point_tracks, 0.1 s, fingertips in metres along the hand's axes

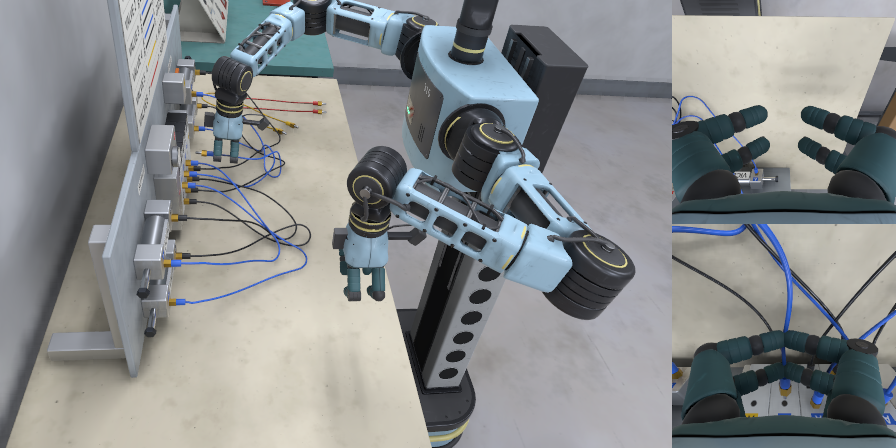R -265 -151 1309, -20 75 63, 13 66 -74, 0, tips 19 -5 108, 19 6 107, -19 5 108, -19 -5 107. L 33 103 890, -10 75 65, 12 66 -75, 28, tips 19 22 109, 19 -22 109, -19 -22 109, -19 22 109. Base. Camera 842, 11 -75 -65
0: (227.8, 115.8, 1.233)
1: (224.0, 157.3, 1.316)
2: (223.8, 162.1, 1.302)
3 thumb: (0.019, -0.005, 0.108)
4 index: (0.019, 0.006, 0.107)
5 middle: (-0.019, 0.005, 0.108)
6 ring: (-0.019, -0.005, 0.107)
10: (365.9, 231.2, 0.812)
11: (357.7, 297.4, 0.872)
12: (353.4, 275.4, 0.908)
13 thumb: (0.019, 0.022, 0.109)
14 index: (0.019, -0.022, 0.109)
15 middle: (-0.019, -0.022, 0.109)
16 ring: (-0.019, 0.022, 0.109)
base: (0.000, 0.000, 0.000)

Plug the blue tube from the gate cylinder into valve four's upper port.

0: (220.1, 114.6, 1.230)
1: (218.8, 156.4, 1.314)
2: (218.5, 161.2, 1.300)
3 thumb: (0.019, 0.008, 0.095)
4 index: (0.019, -0.014, 0.087)
5 middle: (-0.019, -0.014, 0.088)
6 ring: (-0.019, 0.014, 0.088)
10: (365.8, 231.2, 0.812)
11: (357.6, 297.5, 0.872)
12: (353.4, 275.5, 0.908)
